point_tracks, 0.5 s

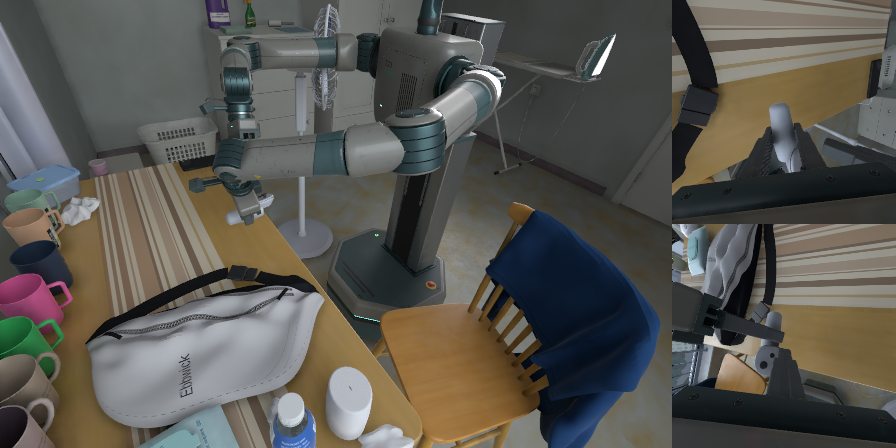R -240 -107 894, 4 97 22, -50 -17 85, 0. L -239 -28 875, -17 36 92, -43 -86 26, 37. Camera 633, 6 -79 -62
0: (241.7, 137.9, 0.868)
1: (247.3, 183.8, 0.885)
2: (245.3, 183.3, 0.903)
10: (240.5, 192.3, 0.765)
11: (241.0, 203.3, 0.882)
12: (248.8, 221.7, 0.868)

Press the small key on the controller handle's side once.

0: (243.6, 141.9, 0.864)
1: (249.3, 187.9, 0.881)
2: (247.2, 187.3, 0.899)
10: (240.5, 192.2, 0.764)
11: (241.7, 204.8, 0.881)
12: (248.1, 219.9, 0.869)
